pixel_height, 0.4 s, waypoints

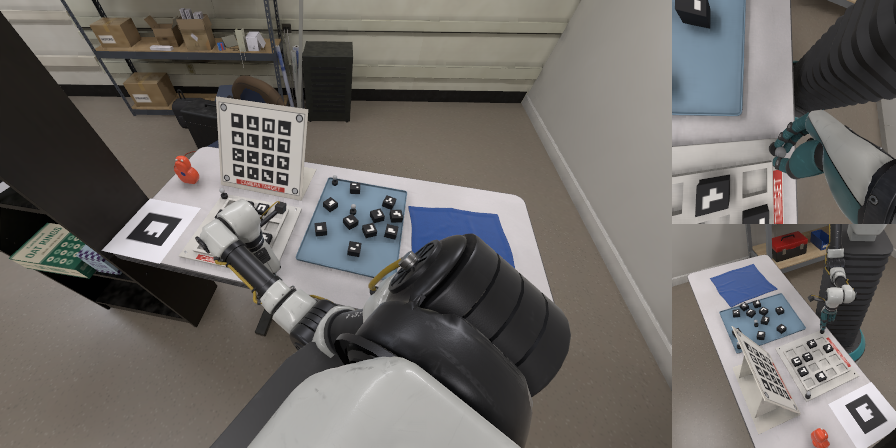R -202 680 389, -31 89 35, 58 46 -67, 12, tips 15 34 126, 24 60 126, 7 60 126, -10 40 66, -22 39 59. Base. Head -50 51. Camera 732, 0 78 62, 100 0 0

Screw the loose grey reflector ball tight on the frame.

R265264051501546500488t503520491i499491497m499493497r500500498l501500498 B500500500
